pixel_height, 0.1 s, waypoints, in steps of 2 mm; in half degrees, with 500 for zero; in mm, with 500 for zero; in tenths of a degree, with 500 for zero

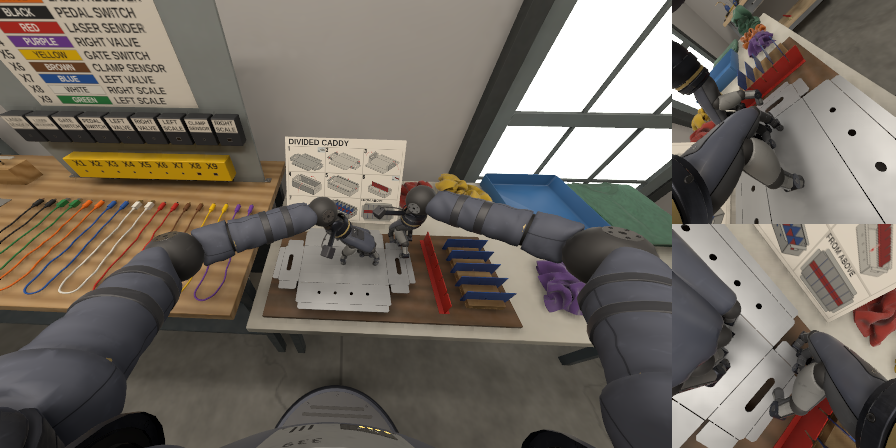R 196 586 415, 7 88 -47, -12 47 87, 35, tips 15 13 109, 15 82 111, 6 44 74, -10 40 66, -22 39 60. L 73 576 375, 1 100 1, -100 1 4, 55, tips 15 2 124, 15 -93 125, 6 -44 75, -10 -40 66, -21 -39 60. Base. Camera 1393, 0 73 68, 100 0 0

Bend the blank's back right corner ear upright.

R396250406501500500498t500500500i500498499m500500500r500500500l500500500 L357265398499500501496t499494501i500497500m500499499r500500500l500500500 B500500499
